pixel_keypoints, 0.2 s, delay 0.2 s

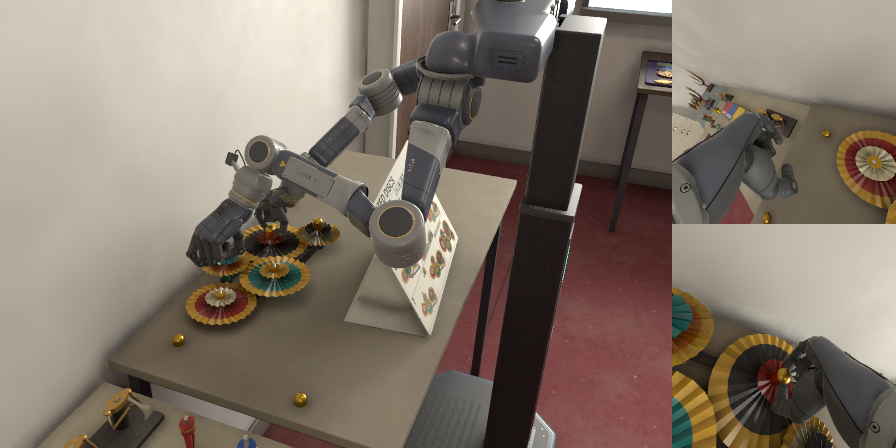R -163 23 1718, 0 87 50, -73 -35 59, 12, tips 16 29 106, 17 65 108, 7 45 63, -10 43 56, -22 42 51. L -229 77 1319, 1 86 50, 83 -28 48, 19, tips 16 -23 107, 17 -71 108, 6 -43 74, -10 -40 66, -21 -39 59. Base. Camera 1735, 0 -86 -50

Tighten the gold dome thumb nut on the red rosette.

R434450500438515501435510499t502507497i501495498m500500500r500500499l500500500 L377477500t500500500i500499500m500499499r500500500l501500499 B500500500
